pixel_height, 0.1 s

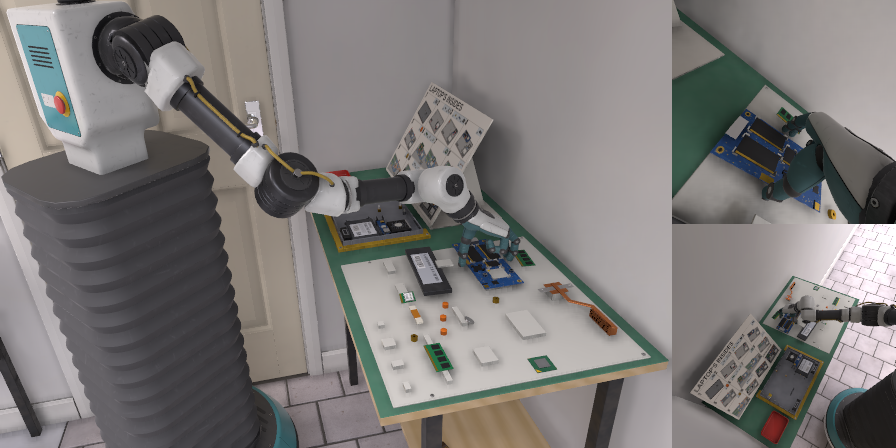R 282 624 1005, 1 100 1, 98 -1 17, 89, tips 15 -5 124, 23 99 126, 6 99 125, -10 40 66, -21 39 59. Base. Camera 642, -3 46 89, 100 7 0

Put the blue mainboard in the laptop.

R485259013500500500499t500500500i500500500m500500500r500501499l500500500 B500500500
